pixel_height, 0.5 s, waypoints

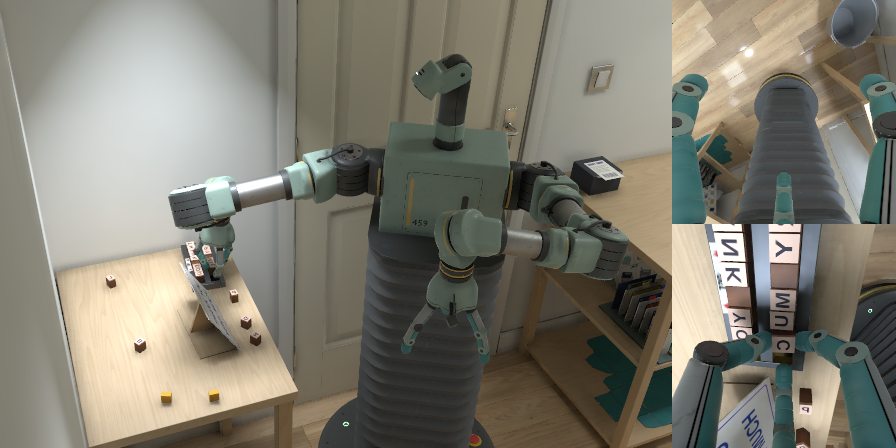R -282 1319 1726, -12 99 -3, 98 11 -18, 28, tips 0 -20 147, 16 9 147, -23 13 146. L 243 1003 1119, 0 100 0, -93 0 -38, 142, tips 0 82 147, 71 -41 147, -71 -41 147. Base. Camera 1361, 2 56 83, 100 -4 0

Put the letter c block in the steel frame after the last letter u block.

R212267036504500489485t500505498i495494497m501499500 L445335358 B500500500
